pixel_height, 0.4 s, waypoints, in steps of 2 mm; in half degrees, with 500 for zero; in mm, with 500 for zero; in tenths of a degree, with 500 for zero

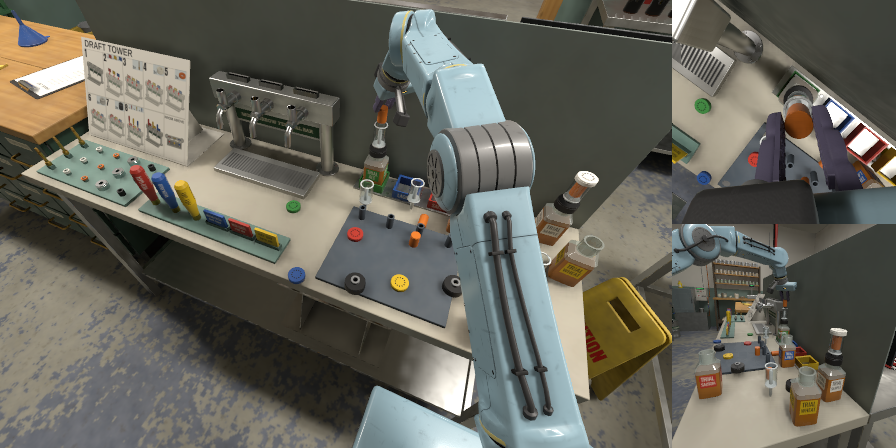R 102 398 695, -18 90 40, 91 -1 42, 22. Base. Camera 1472, 0 77 64, 100 0 0

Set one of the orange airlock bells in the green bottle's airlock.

R378110532500500500498 B500500500
